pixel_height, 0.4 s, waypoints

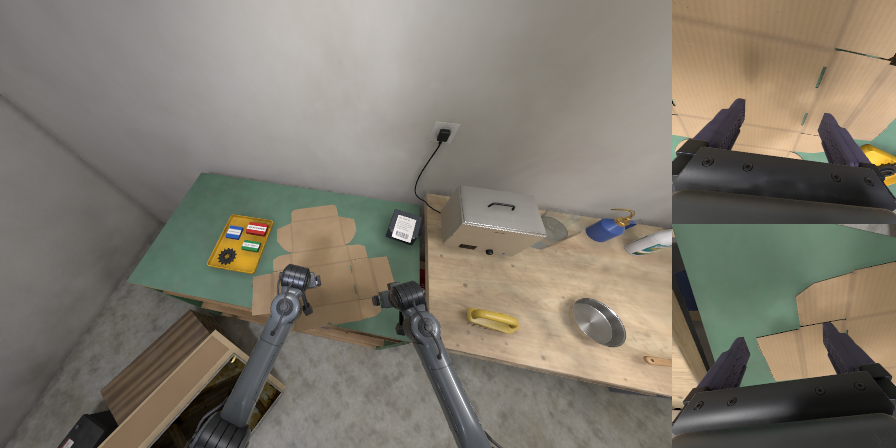R 185 809 184, -2 98 19, -99 1 -14, 94. L -117 807 233, -3 98 20, -99 0 -15, 94. Base. Camera 875, 0 86 52, 100 0 0

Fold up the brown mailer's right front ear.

R386299065497499501500 L303284068500500500500 B500500500
